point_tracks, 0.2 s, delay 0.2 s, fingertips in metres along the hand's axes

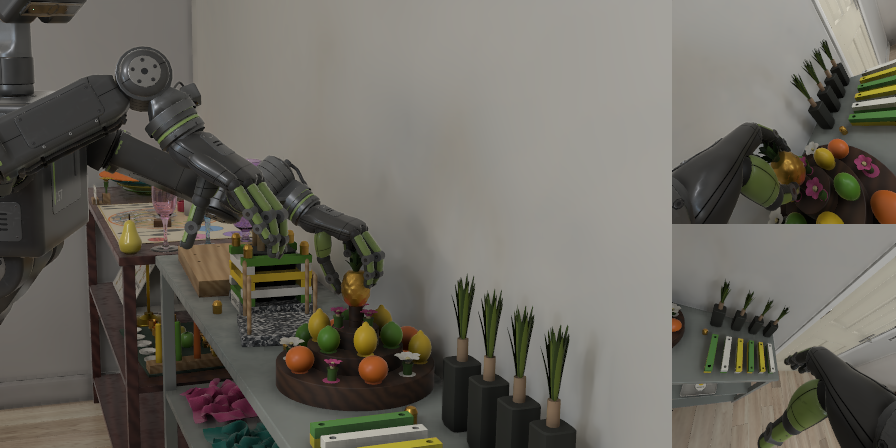R -125 22 1232, -1 98 20, 97 5 -24, 96, tips 15 -12 123, 21 106 124, 4 106 125, -13 107 122, -28 104 102. L 29 94 1642, 27 96 6, -87 22 44, 40, tips 14 -19 124, 24 -74 125, 6 -75 125, -11 -43 56, -22 -42 51. Base. Camera 580, 1 -98 -19
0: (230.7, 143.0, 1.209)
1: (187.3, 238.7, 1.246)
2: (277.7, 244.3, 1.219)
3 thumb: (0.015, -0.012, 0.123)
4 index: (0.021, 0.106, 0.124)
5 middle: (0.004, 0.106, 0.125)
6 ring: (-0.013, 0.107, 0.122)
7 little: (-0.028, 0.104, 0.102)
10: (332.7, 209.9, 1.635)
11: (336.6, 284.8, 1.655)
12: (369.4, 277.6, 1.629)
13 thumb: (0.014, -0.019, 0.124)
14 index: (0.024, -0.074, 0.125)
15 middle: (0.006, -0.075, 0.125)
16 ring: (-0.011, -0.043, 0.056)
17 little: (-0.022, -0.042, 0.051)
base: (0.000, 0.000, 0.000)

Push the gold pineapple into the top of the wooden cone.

0: (230.8, 143.2, 1.209)
1: (187.4, 238.9, 1.246)
2: (277.9, 244.5, 1.218)
10: (332.8, 206.2, 1.634)
11: (330.2, 282.7, 1.659)
12: (376.1, 272.5, 1.622)
13 thumb: (0.015, -0.007, 0.124)
14 index: (0.024, -0.086, 0.125)
15 middle: (0.006, -0.086, 0.125)
16 ring: (-0.011, -0.042, 0.060)
17 little: (-0.022, -0.041, 0.054)
